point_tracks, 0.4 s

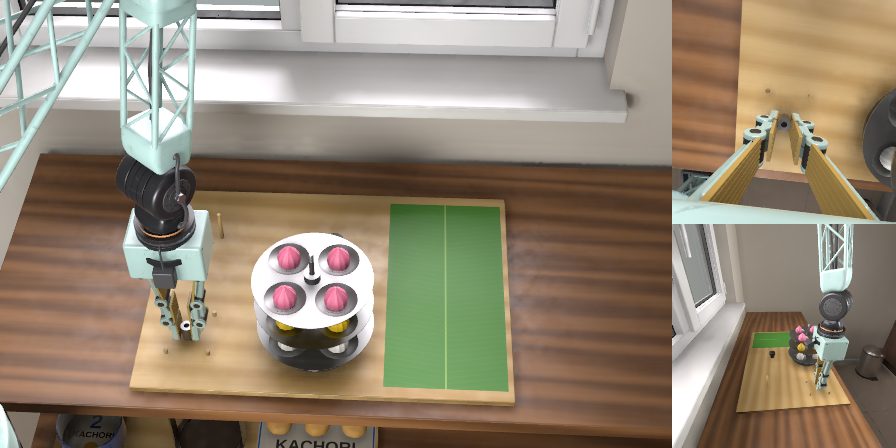R -247 165 1820, 2 66 75, 100 4 -7, 19. Base. Camera 1509, -2 -67 -75
0: (175.5, 277.2, 1.731)
1: (173.4, 322.5, 1.822)
2: (196.8, 323.5, 1.819)
base: (0.000, 0.000, 0.000)

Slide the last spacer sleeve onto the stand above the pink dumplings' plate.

0: (174.6, 273.7, 1.724)
1: (175.3, 319.3, 1.815)
2: (193.5, 320.1, 1.813)
